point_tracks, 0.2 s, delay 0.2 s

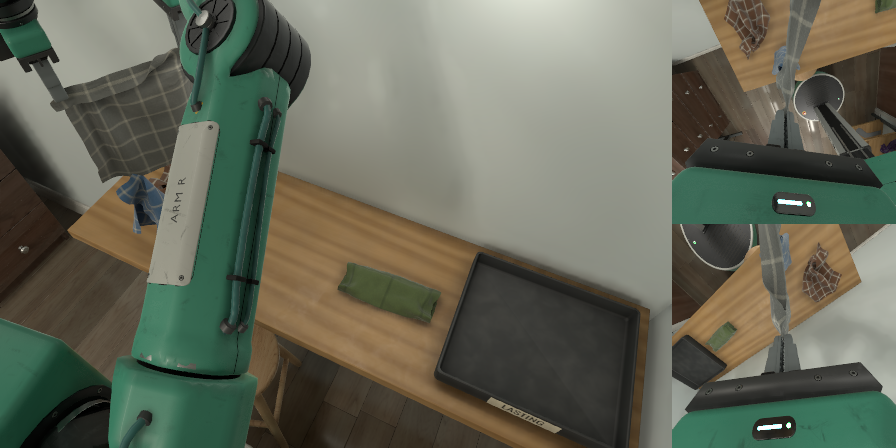R -261 -311 794, 0 60 80, -60 -64 48, 3. L -436 -207 719, 0 60 80, 59 64 -48, 2. Base. Camera 927, 0 -60 -80
0: (162.5, -29.4, 0.697)
1: (186.6, 45.7, 0.788)
2: (180.7, 39.7, 0.799)
10: (13.0, 16.6, 0.623)
11: (58.2, 94.0, 0.714)
12: (53.9, 86.8, 0.725)
base: (0.000, 0.000, 0.000)

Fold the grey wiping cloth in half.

0: (183.5, 1.1, 0.733)
1: (205.3, 69.7, 0.824)
2: (197.5, 63.6, 0.835)
10: (48.4, 54.6, 0.648)
11: (88.6, 124.0, 0.740)
12: (82.8, 117.4, 0.749)
base: (0.000, 0.000, 0.001)
